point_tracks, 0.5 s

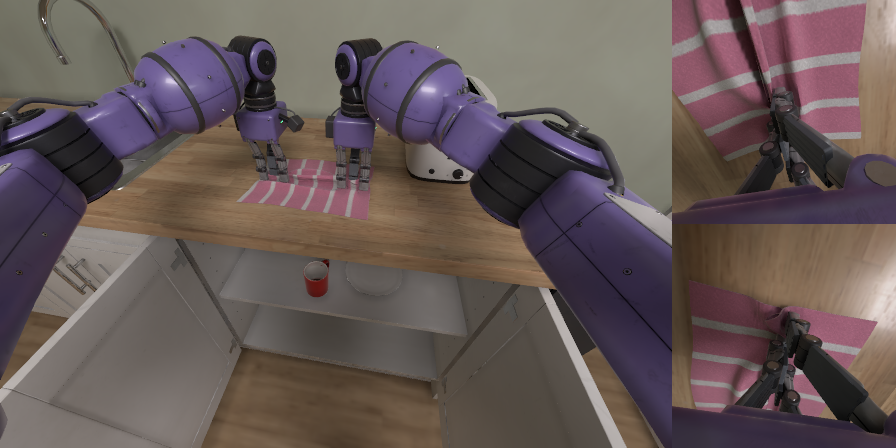R 40 -99 627, 0 74 68, -17 67 -72, 0. L -154 -123 654, 0 73 68, -18 67 -72, 0. Camera 1283, 0 -73 -68
0: (354.6, 132.9, 0.546)
1: (352.4, 179.2, 0.635)
2: (351.3, 183.9, 0.620)
10: (264.3, 126.4, 0.572)
11: (271.8, 175.9, 0.647)
12: (274.6, 171.6, 0.661)

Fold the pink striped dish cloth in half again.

0: (355.8, 112.8, 0.518)
1: (353.4, 164.2, 0.607)
2: (352.4, 168.6, 0.592)
10: (260.0, 106.6, 0.544)
11: (268.3, 160.8, 0.618)
12: (271.3, 156.6, 0.633)
